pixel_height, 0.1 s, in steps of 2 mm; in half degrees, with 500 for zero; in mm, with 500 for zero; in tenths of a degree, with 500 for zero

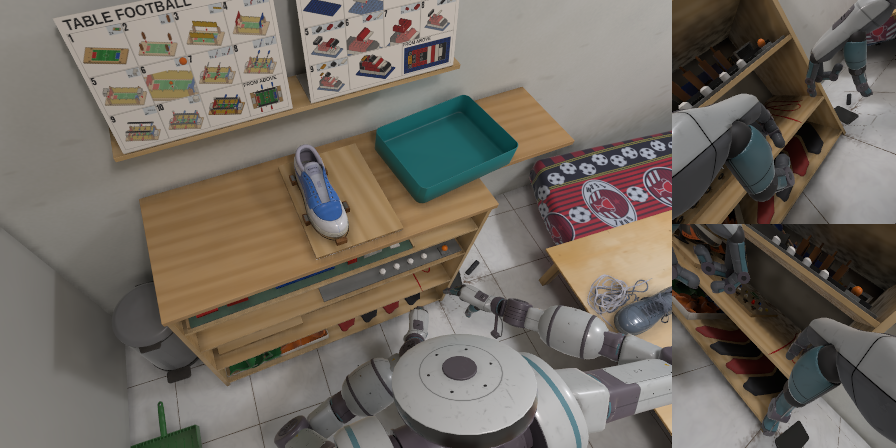R 467 1521 629, -22 95 23, -69 -32 65, 70, tips 22 -6 153, 22 115 155, 8 54 93. L 291 1492 526, 3 97 25, -14 25 -96, 4, tips 24 -41 133, 27 -75 135, 9 -54 93. Base. Camera 1826, 0 84 54, 100 0 0

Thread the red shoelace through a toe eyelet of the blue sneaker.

R453299151494500490489t500507500i500490500m500500500 L414324167500500500501t500500500i500500500m500500500 B500500500
